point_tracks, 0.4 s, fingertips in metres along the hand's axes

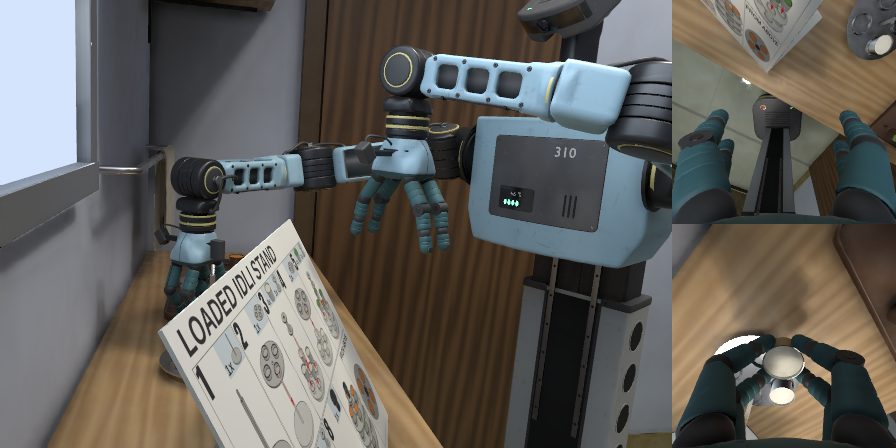R -238 142 955, -6 98 17, 46 -13 88, 15, tips 19 -16 129, 19 15 130, -19 15 130, -19 -16 130. L 88 13 792, -6 98 17, -67 -17 72, 112, tips 19 66 131, 19 -66 131, -19 -66 131, -19 66 131. Base. Camera 386, 7 -98 -17
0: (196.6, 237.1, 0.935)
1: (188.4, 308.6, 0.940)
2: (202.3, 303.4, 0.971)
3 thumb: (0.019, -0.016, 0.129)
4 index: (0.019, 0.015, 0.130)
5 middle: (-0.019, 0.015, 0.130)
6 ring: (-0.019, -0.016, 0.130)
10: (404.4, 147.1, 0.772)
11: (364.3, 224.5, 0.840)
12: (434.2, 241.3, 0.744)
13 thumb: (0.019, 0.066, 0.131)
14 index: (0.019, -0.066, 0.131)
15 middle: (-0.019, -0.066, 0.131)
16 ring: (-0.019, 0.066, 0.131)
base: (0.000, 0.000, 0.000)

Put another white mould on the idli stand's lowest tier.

0: (196.6, 250.6, 0.893)
1: (191.2, 324.1, 0.904)
2: (198.6, 320.4, 0.923)
3 thumb: (0.019, -0.010, 0.128)
4 index: (0.019, 0.003, 0.125)
5 middle: (-0.019, 0.004, 0.125)
6 ring: (-0.019, -0.004, 0.125)
10: (404.3, 147.1, 0.772)
11: (364.2, 224.5, 0.840)
12: (434.1, 241.4, 0.745)
